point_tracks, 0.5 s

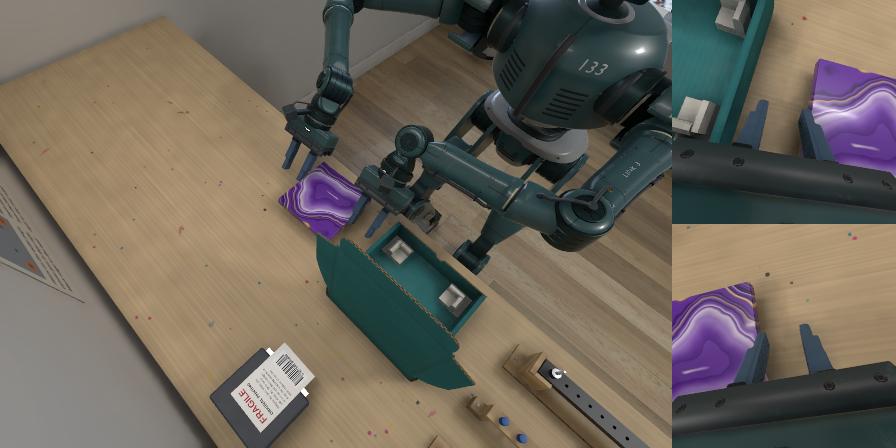R -97 -127 827, -46 76 46, -73 -61 29, 37. L 56 3 768, -45 77 45, -75 -60 28, 37. Base. Camera 710, 5 -48 -88
0: (315.5, 123.2, 0.771)
1: (302.2, 175.9, 0.819)
2: (285.0, 162.0, 0.835)
10: (389.6, 178.9, 0.713)
11: (350.8, 216.6, 0.776)
12: (370.9, 232.5, 0.759)
base: (0.000, 0.000, 0.000)

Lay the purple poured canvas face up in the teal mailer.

0: (317.5, 123.9, 0.768)
1: (304.2, 176.9, 0.815)
2: (286.7, 162.8, 0.832)
10: (388.2, 176.6, 0.714)
11: (349.2, 214.1, 0.776)
12: (369.5, 230.3, 0.760)
